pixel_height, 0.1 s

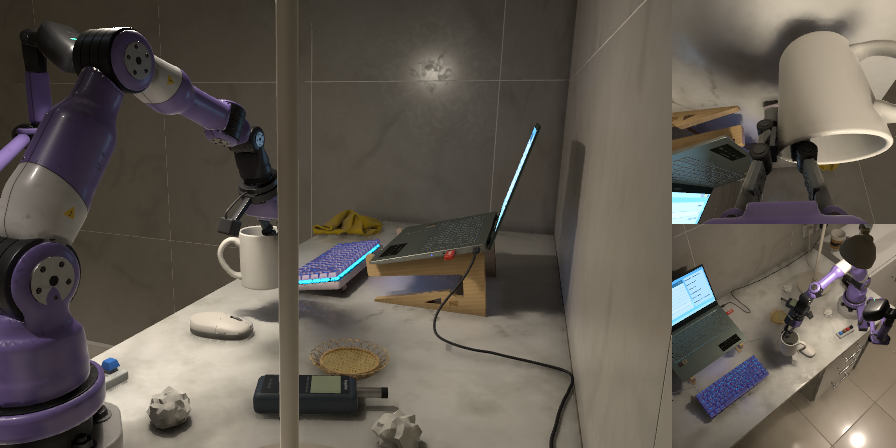R -91 228 872, 20 89 40, -89 0 45, 7. Camera 356, 0 21 98, 100 -1 0

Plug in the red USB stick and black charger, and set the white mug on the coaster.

R297254128499507500493
